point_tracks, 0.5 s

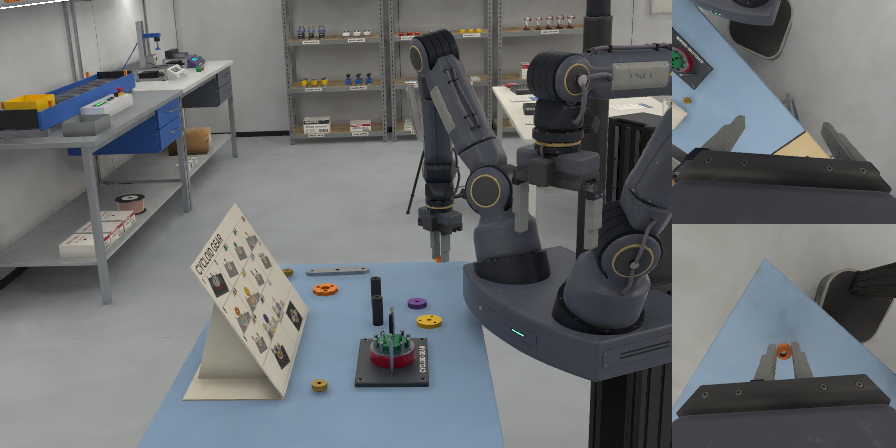R 263 80 2170, 5 95 30, 62 20 -76, 21. L 318 11 1248, 5 95 29, 64 19 -74, 110. Base. Camera 775, -5 -95 -29
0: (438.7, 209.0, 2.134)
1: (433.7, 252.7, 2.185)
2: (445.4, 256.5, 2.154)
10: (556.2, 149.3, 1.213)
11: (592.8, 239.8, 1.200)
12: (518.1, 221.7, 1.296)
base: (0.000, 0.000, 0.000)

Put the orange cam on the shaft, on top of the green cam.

0: (428.3, 213.0, 2.042)
1: (425.8, 258.4, 2.094)
2: (433.2, 262.8, 2.061)
10: (556.3, 149.5, 1.212)
11: (592.9, 240.0, 1.199)
12: (518.1, 221.9, 1.296)
